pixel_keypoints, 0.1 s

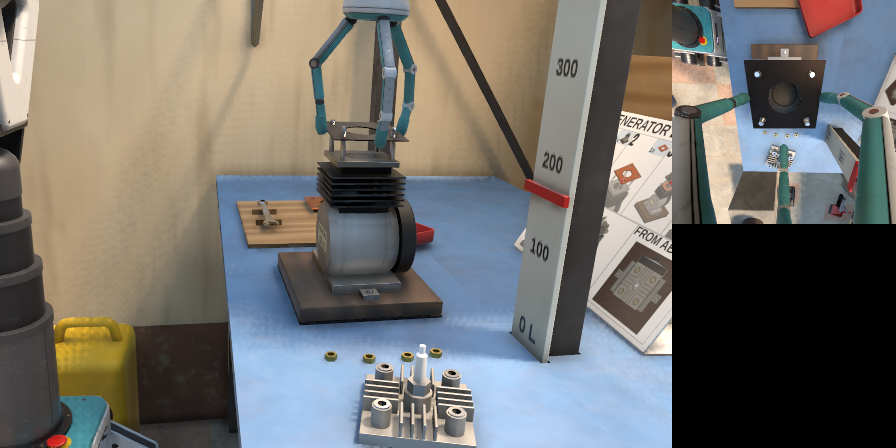R 43 -126 836, -5 96 29, 96 13 -27, 112, tips 0 -64 199, 57 33 200, -49 28 200. Camera 1121, 5 -96 -29

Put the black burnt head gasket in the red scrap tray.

R538201493491334491574345496t500505500i494493501m500500500
